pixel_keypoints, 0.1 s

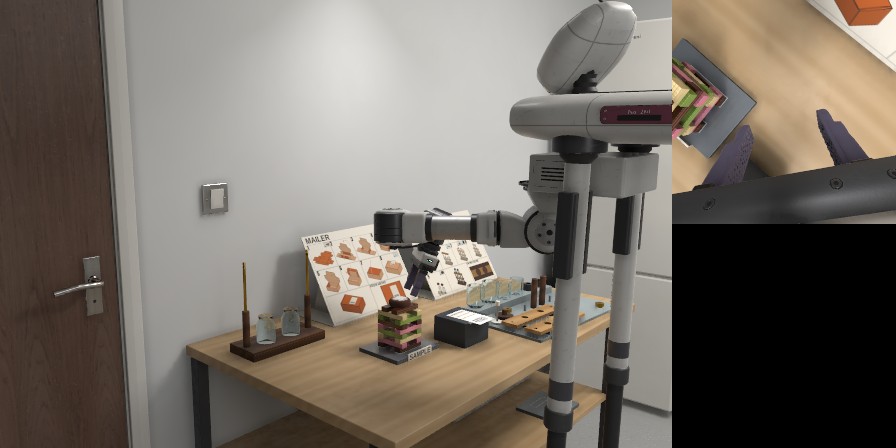R 229 197 1873, -36 92 11, -13 -16 98, 68. Base. Camera 1419, -1 -99 -17

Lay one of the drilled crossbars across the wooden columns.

R605540506598601505586590503 B500500500
